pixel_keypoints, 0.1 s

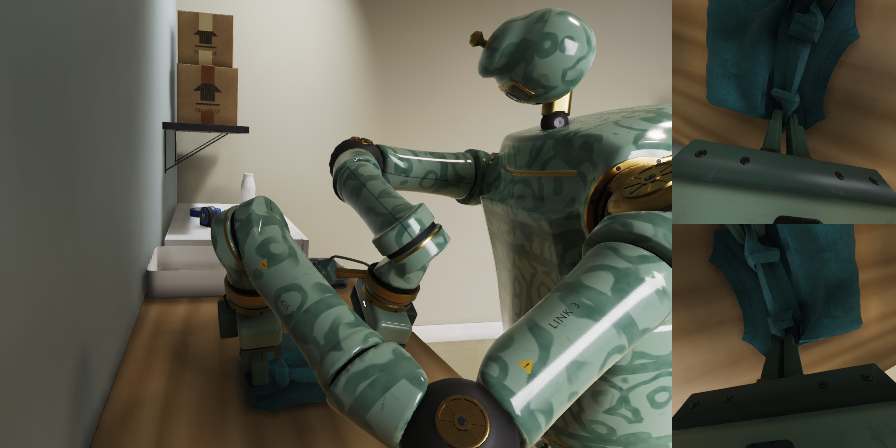R 27 195 688, -30 85 44, -15 -50 86, 4. L -101 193 656, -4 86 50, 23 50 -84, 8. Base. Camera 337, 5 -99 -16

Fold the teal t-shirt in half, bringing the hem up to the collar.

R546604505520725488515693511 L419606508425733492422700511 B500500500
